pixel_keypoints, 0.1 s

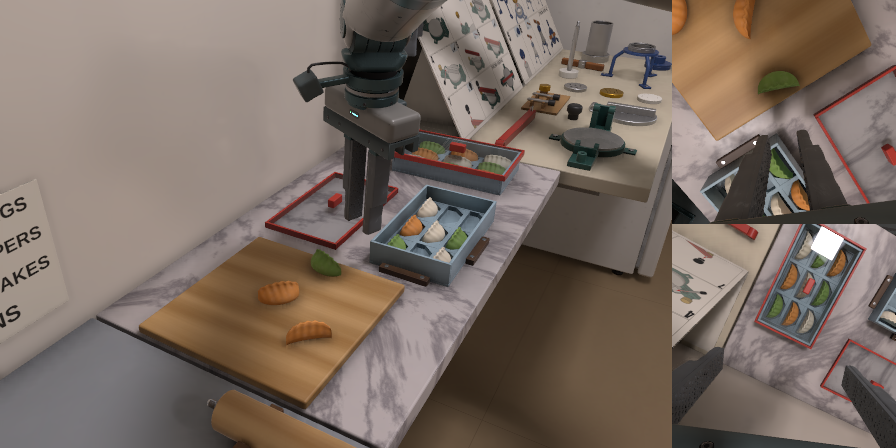R 130 -317 1039, 0 87 50, -20 49 -85, 128. L 36 -10 811, -4 83 55, -59 -46 66, 29. Camera 473, 0 -86 -50

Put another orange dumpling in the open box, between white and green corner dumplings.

R580124500578208500571238500 L490390450480504454498533447
